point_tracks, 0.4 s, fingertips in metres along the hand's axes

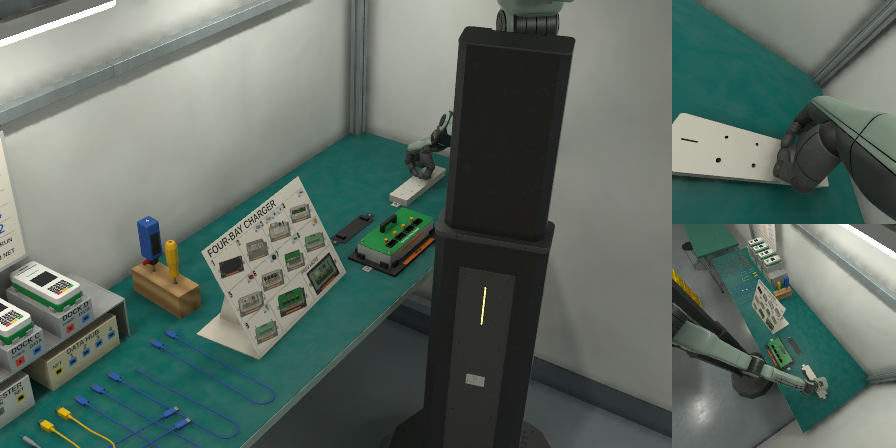R 267 -151 2898, 0 85 53, -58 -43 69, 0, tips 22 43 129, 25 65 131, 8 53 80, -14 49 71. Base. Camera 1428, 0 -85 -53
0: (419.6, 142.9, 2.835)
1: (419.7, 177.4, 2.891)
2: (415.7, 175.0, 2.905)
3 thumb: (0.022, 0.043, 0.129)
4 index: (0.025, 0.065, 0.131)
5 middle: (0.008, 0.053, 0.080)
6 ring: (-0.014, 0.049, 0.071)
base: (0.000, 0.000, 0.000)

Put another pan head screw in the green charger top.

0: (420.0, 137.3, 2.824)
1: (420.0, 172.0, 2.880)
2: (416.0, 169.6, 2.894)
3 thumb: (0.023, 0.051, 0.125)
4 index: (0.026, 0.058, 0.127)
5 middle: (0.008, 0.054, 0.076)
6 ring: (-0.014, 0.050, 0.068)
